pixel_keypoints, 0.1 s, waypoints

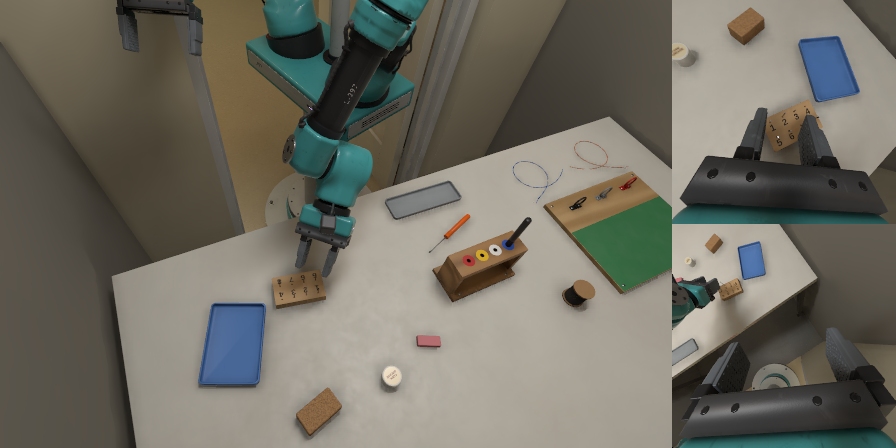R -289 -298 650, -6 95 30, -100 -5 -5, 94. L -40 75 722, -29 95 14, -94 -31 14, 40. Camera 739, 6 -56 -83

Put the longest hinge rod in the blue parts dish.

R322124500 L494472499468559497485568502
